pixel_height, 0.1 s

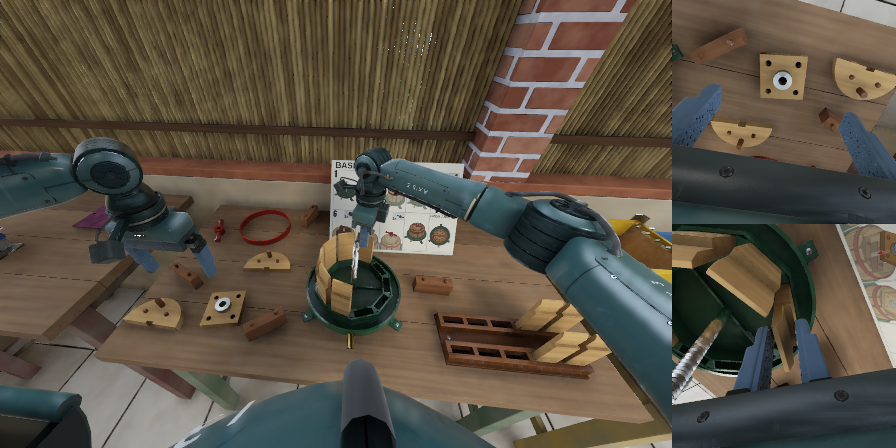R 79 412 429, 1 100 -1, 40 0 92, 22. L -297 339 274, 0 100 0, -100 0 9, 110. Base. Camera 575, 0 64 77, 100 0 0

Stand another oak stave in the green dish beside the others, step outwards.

R366232185500500500500 L180267236
